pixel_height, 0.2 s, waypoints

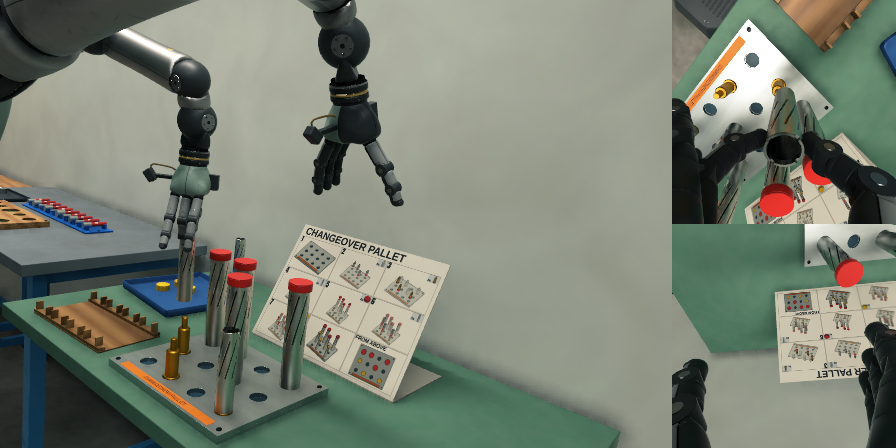R 51 99 909, 23 94 26, -75 0 66, 126, tips 0 -75 145, 23 74 147, 0 74 147, -23 74 147. L -276 258 1108, -1 100 1, 2 -1 100, 25, tips 0 22 144, 23 -84 143, 0 -20 146, -23 -79 145. Base. Camera 524, 2 18 98, 99 -12 0

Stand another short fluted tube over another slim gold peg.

R358187425i500500500m500500500 L190242252500500499485t500472486i500495496m500541476r500500500 B500500500
